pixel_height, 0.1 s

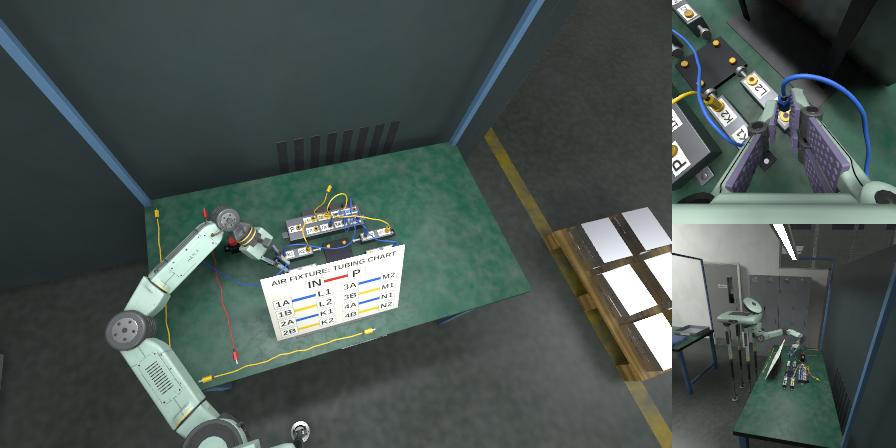R -89 1076 361, 64 71 -30, -44 2 -90, 12. Base. Camera 1189, 7 90 43, 100 -8 0

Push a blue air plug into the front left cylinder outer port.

R282266093499500499489 B500500500
